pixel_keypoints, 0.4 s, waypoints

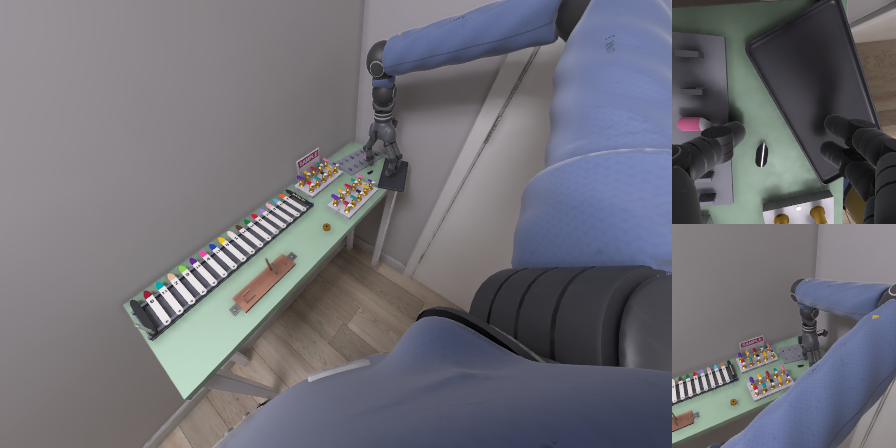R 180 -236 903, 9 71 70, 66 48 -58, 79, tips 0 -51 177, 15 51 178, -15 50 178. Base. Camera 574, 0 -64 -77

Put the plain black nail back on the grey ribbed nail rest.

R543367506531404509552417502t500497500i500500500m500500500 B500500500
